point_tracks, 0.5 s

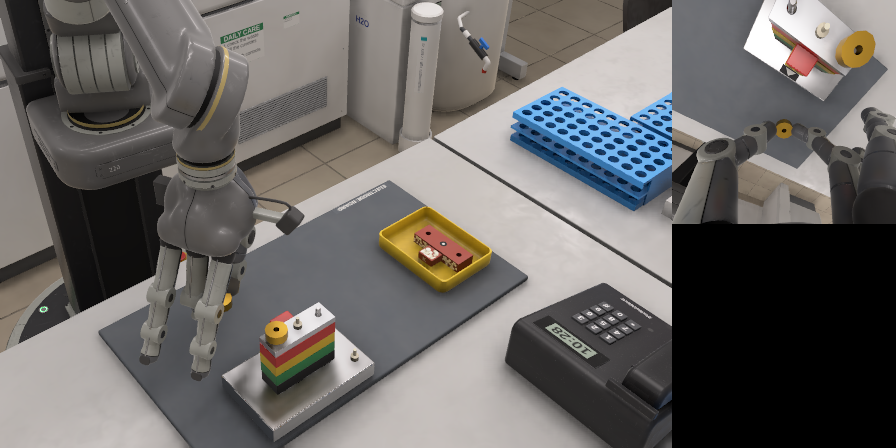R -135 82 945, -2 76 65, -36 60 -72, 18, tips 0 -22 175, 30 106 170, 0 20 177, -30 109 170. Base. Camera 769, 2 -76 -65
0: (211.3, 213.9, 0.868)
1: (226.9, 282.1, 0.959)
2: (211.9, 303.8, 0.931)
3: (0.000, -0.022, 0.175)
4: (0.030, 0.106, 0.170)
5: (0.000, 0.020, 0.177)
6: (-0.030, 0.109, 0.170)
base: (0.000, 0.000, 0.000)

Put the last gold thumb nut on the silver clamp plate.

0: (218.4, 154.0, 0.809)
1: (224.4, 236.5, 0.895)
2: (229.6, 250.1, 0.878)
3: (0.000, -0.011, 0.171)
4: (0.030, 0.096, 0.176)
5: (0.000, 0.005, 0.172)
